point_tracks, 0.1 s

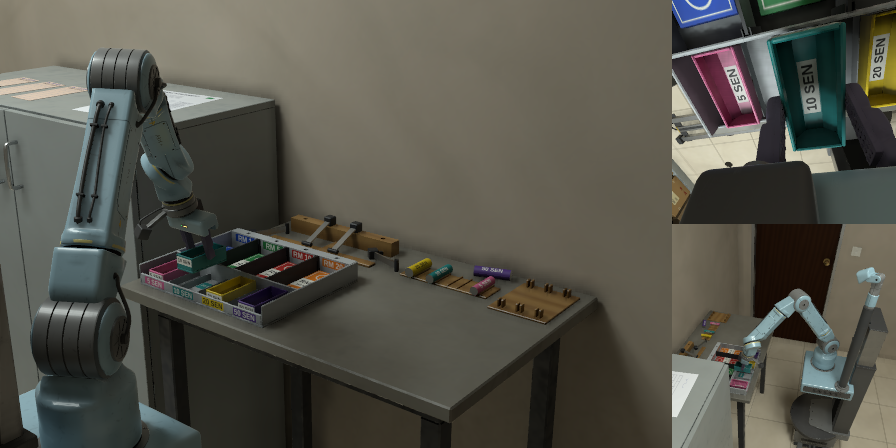R -291 47 1824, 17 85 50, 78 19 -59, 45. Base. Camera 724, -1 -95 -32
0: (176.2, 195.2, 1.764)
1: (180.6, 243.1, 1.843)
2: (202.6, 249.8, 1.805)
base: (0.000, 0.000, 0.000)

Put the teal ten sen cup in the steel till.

0: (175.0, 196.9, 1.767)
1: (180.1, 244.9, 1.845)
2: (200.6, 251.2, 1.809)
